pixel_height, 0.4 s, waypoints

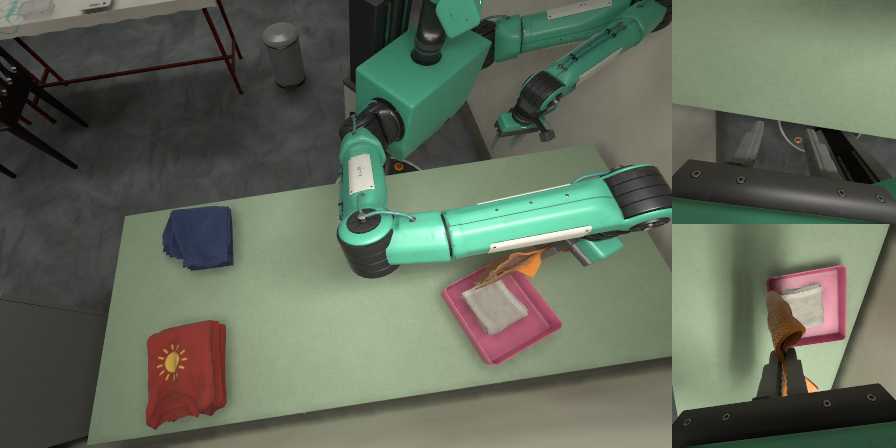R 385 597 200, -1 100 0, 46 1 -89, 7. L 473 785 602, 1 100 1, -99 1 -13, 49. Base. Camera 947, -6 91 40, 100 6 0

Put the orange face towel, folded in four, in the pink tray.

R543254346500500500499 L503144162 B500500500
